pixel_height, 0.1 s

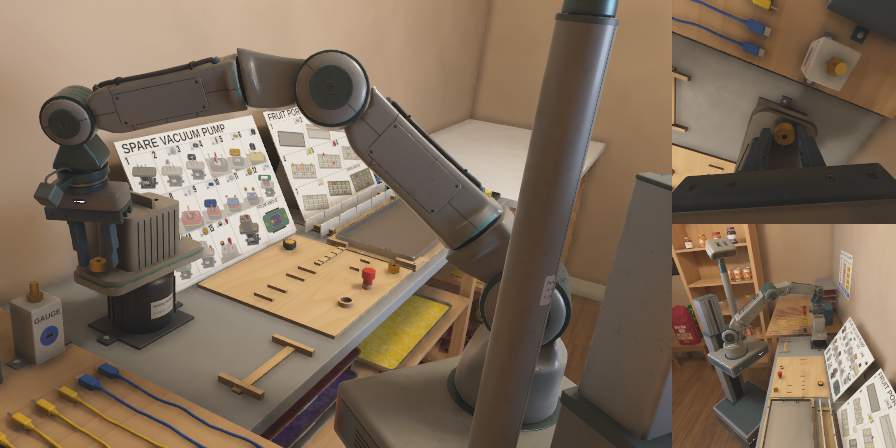R -327 411 852, 6 99 10, -100 5 7, 32. Base. Camera 563, 3 35 93, 100 -9 0

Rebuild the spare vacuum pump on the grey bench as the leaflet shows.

R097258151500500500468 B500500500
